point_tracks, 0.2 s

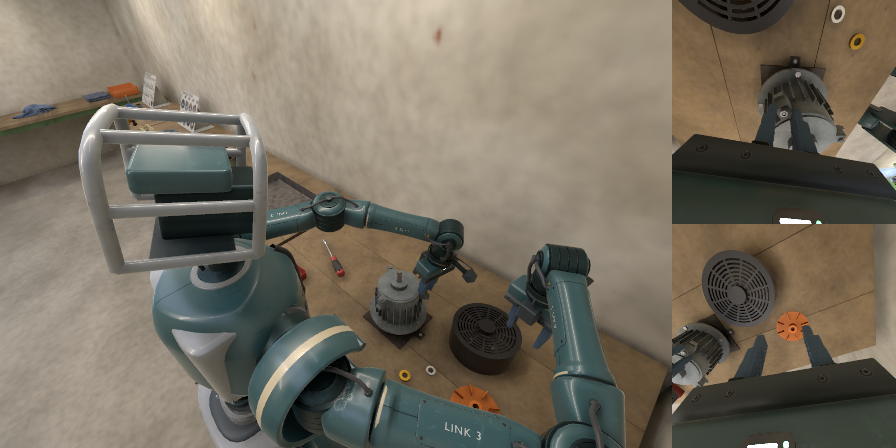R 405 230 650, 9 78 62, 51 50 -70, 50. L 256 182 867, -8 74 66, -85 29 -43, 20. Base. Camera 869, -10 -79 -61
0: (543.1, 295.1, 0.576)
1: (509.6, 318.9, 0.674)
2: (540.5, 343.3, 0.625)
10: (437.7, 258.6, 0.788)
11: (419.6, 289.4, 0.858)
12: (429.8, 284.1, 0.876)
base: (0.000, 0.000, 0.000)

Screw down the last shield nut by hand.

10: (437.2, 258.4, 0.788)
11: (419.2, 289.4, 0.859)
12: (429.5, 284.0, 0.876)
